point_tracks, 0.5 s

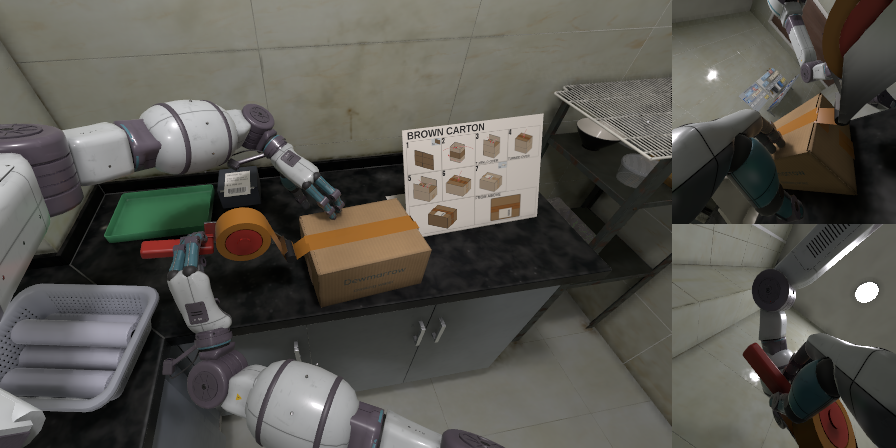R -282 48 663, -17 -70 69, -9 -69 -72, 13, tips 30 42 153, 28 78 154, 6 72 152. L -46 -43 834, 40 69 60, -68 -21 70, 91, tips 21 -2 153, 30 -113 155, 5 -113 154. Base. Head 20 46. Camera 701, 0 -70 -72
0: (188.1, 297.3, 0.580)
1: (199.9, 251.7, 0.675)
2: (193.4, 241.4, 0.651)
3: (0.030, 0.042, 0.153)
4: (0.028, 0.078, 0.154)
5: (0.006, 0.072, 0.152)
10: (295.0, 169.2, 0.762)
11: (303.9, 202.7, 0.873)
12: (331.8, 210.2, 0.795)
13: (0.021, -0.002, 0.153)
14: (0.030, -0.113, 0.155)
15: (0.005, -0.113, 0.154)
base: (0.000, 0.000, 0.000)
head: (0.358, 0.799)

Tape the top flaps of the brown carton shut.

0: (193.6, 308.4, 0.608)
1: (202.7, 260.7, 0.697)
2: (197.9, 255.2, 0.682)
3: (0.014, 0.073, 0.139)
4: (0.029, 0.055, 0.146)
5: (0.007, 0.066, 0.150)
10: (295.9, 172.1, 0.766)
11: (305.4, 204.9, 0.873)
12: (329.5, 212.4, 0.808)
13: (0.021, -0.003, 0.153)
14: (0.031, -0.103, 0.155)
15: (0.006, -0.114, 0.154)
